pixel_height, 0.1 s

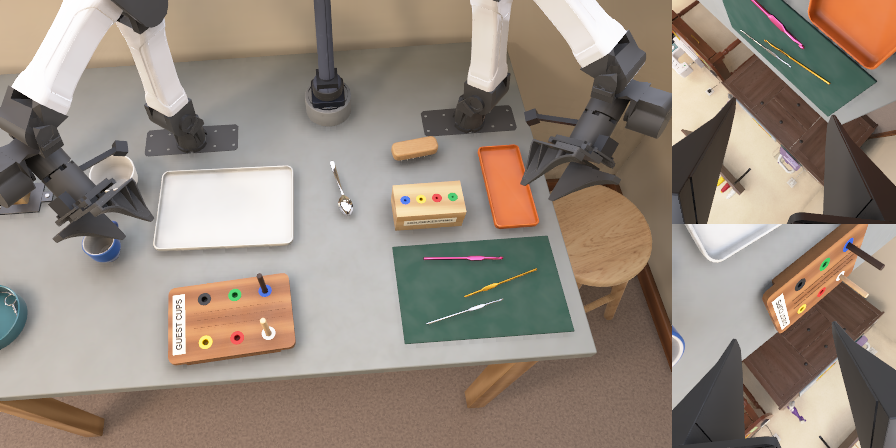R -376 834 451, 55 66 -51, 81 -56 15, 75. L 343 841 521, -45 53 -72, 80 59 -6, 75. Camera 950, -2 88 47, 100 3 0

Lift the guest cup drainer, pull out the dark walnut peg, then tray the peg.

R133224116500500500494 L539186109500500500493
